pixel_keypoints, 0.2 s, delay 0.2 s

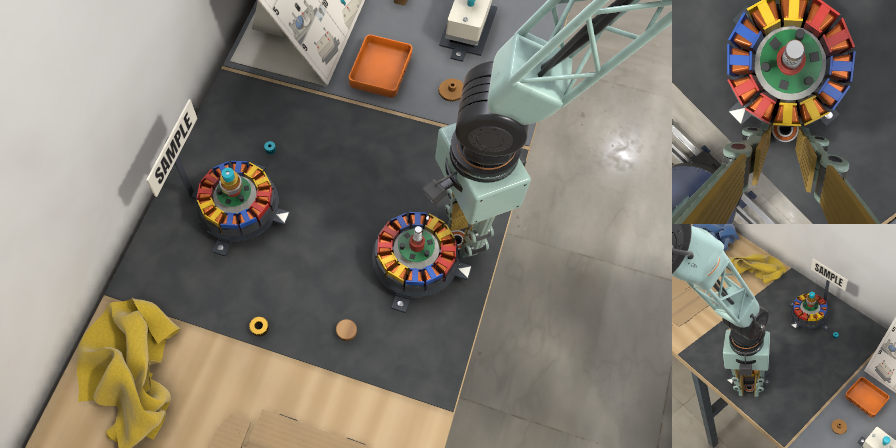R 205 14 1220, 5 45 89, -35 -83 43, 35. Camera 1131, -5 -45 -89

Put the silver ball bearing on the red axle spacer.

R637458500633529502622495498
